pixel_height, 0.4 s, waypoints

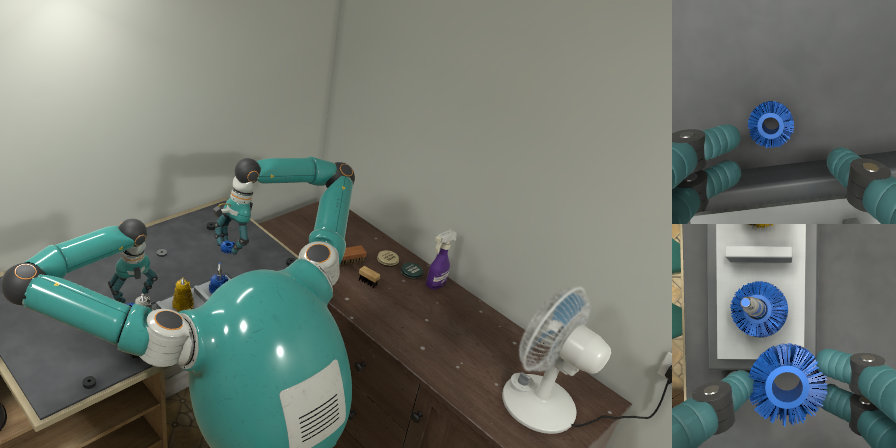R -179 1142 1541, -17 97 -16, -71 -1 71, 35, tips 0 -26 145, 12 26 147, -12 27 146. L -424 1238 1408, -9 98 15, 84 -1 53, 50, tips 0 34 145, 12 -33 146, -12 -33 146. Base. Camera 1323, 6 56 83, 99 -11 0

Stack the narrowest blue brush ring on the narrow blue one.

R228248187499494500485t500513496i500491498m500491498 L128296067501489500501t500500500m500500500 B500500500
